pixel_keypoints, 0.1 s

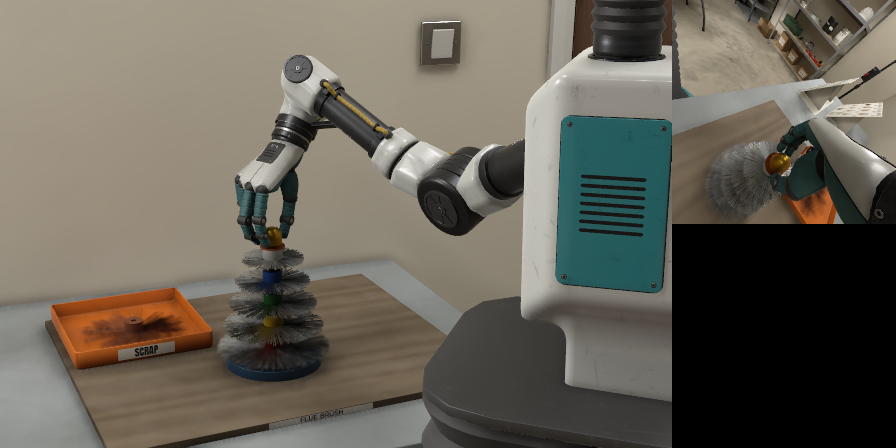R -96 14 1606, 0 96 30, -66 22 -72, 32, tips 14 23 124, 24 70 125, 6 70 125, -10 40 66, -21 39 60. Base. Camera 1468, 0 -96 -29

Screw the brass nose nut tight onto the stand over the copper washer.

R434399500446509498425519502t501505500i500496500m500495500r500500501l500500500 B500500500
